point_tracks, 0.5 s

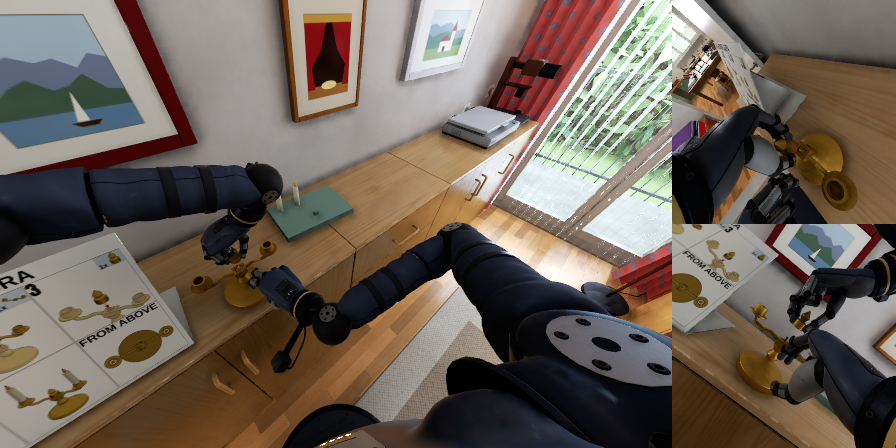R -180 166 553, -51 29 81, -61 -78 -11, 35, tips 15 22 124, 23 71 126, 7 71 126, -10 40 66, -21 39 60. L -243 75 529, -3 70 71, 96 -19 23, 19, tips 15 -28 124, 24 -62 125, 6 -62 125, -10 -43 56, -22 -41 51. Base. Camera 591, 2 -70 -71
0: (276.8, 287.7, 0.456)
1: (269.4, 298.5, 0.556)
2: (255.1, 281.9, 0.550)
3: (0.015, 0.022, 0.124)
4: (0.023, 0.071, 0.126)
5: (0.007, 0.071, 0.126)
6: (-0.010, 0.040, 0.066)
7: (-0.021, 0.039, 0.060)
10: (214.2, 218.1, 0.443)
11: (240.8, 252.8, 0.533)
12: (223.3, 256.5, 0.524)
13: (0.015, -0.028, 0.124)
14: (0.024, -0.062, 0.125)
15: (0.006, -0.062, 0.125)
16: (-0.010, -0.043, 0.056)
17: (-0.022, -0.041, 0.051)
base: (0.000, 0.000, 0.000)

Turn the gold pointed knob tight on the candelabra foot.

0: (278.7, 291.2, 0.460)
1: (269.8, 300.0, 0.561)
2: (255.5, 283.6, 0.552)
3: (0.015, 0.021, 0.124)
5: (0.007, 0.072, 0.126)
7: (-0.021, 0.039, 0.059)
10: (214.7, 220.6, 0.448)
11: (237.8, 255.3, 0.536)
12: (227.3, 257.5, 0.531)
13: (0.016, -0.040, 0.121)
14: (0.023, -0.056, 0.123)
15: (0.006, -0.057, 0.123)
17: (-0.021, -0.041, 0.051)
